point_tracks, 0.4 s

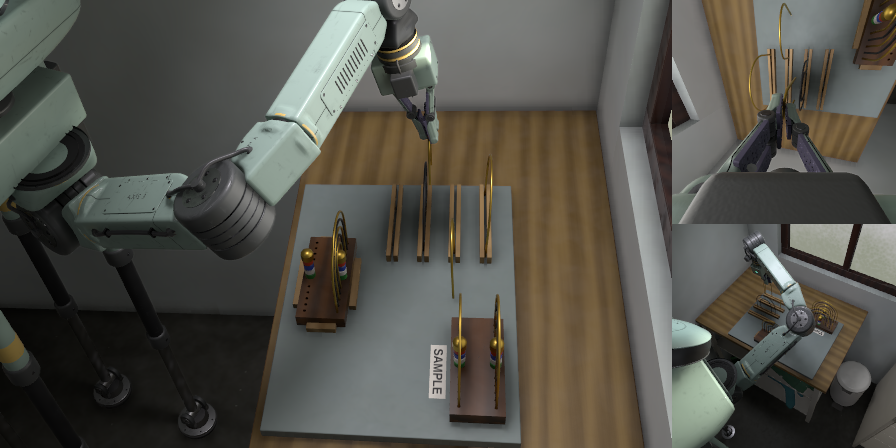R 139 -147 1296, 34 65 68, -94 15 32, 3. Base. Camera 1126, -10 -67 -74
0: (404.1, 65.0, 1.214)
1: (433.4, 124.8, 1.292)
2: (419.0, 127.5, 1.300)
base: (0.000, 0.000, 0.000)

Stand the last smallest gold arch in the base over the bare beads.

0: (356.7, 65.9, 1.160)
1: (389.1, 128.5, 1.239)
2: (376.0, 131.0, 1.245)
